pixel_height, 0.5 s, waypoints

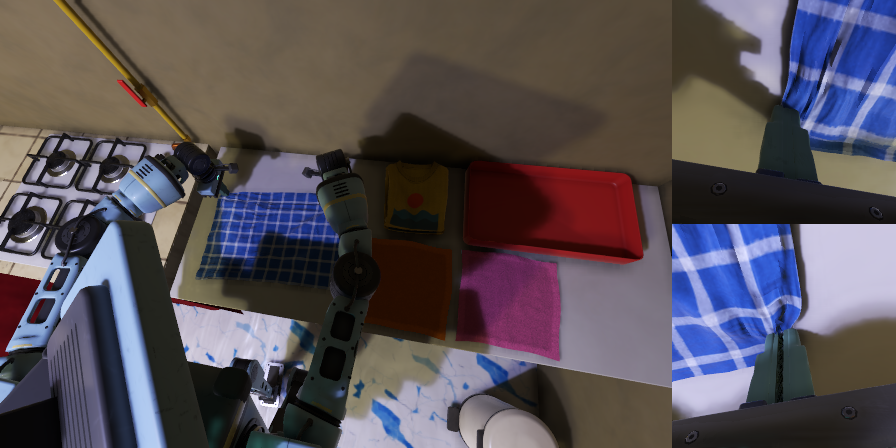R -83 885 418, 0 100 0, 11 0 99, 2. L -469 884 465, -1 100 0, -11 0 -99, 0. Base. Camera 898, -10 93 35, 99 11 0

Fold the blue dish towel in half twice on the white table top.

R339200010500500500503 L221190036500499500502 B500500500
